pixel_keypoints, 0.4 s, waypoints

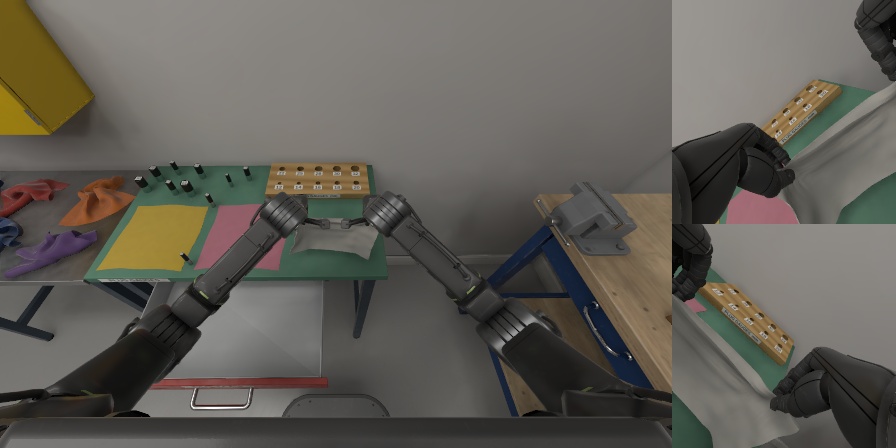R 84 -11 691, 0 52 86, -1 -86 52, 0, tips 12 32 106, 16 44 106, 3 43 107, -11 39 102, -23 40 92. L -88 -9 690, 0 52 86, 1 86 -52, 0, tips 13 -37 102, 17 -49 104, 3 -49 105, -11 -45 102, -23 -47 92. Base. Head 0 52. Camera 1496, 0 -61 -79

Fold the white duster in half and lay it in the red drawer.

R536446467531492476531483475t502521492i500488496m501493496r500500500l500500500 L460447466465493476466483475t501492497i500505498m500502499r500500500l500499500 B500500500 E500500
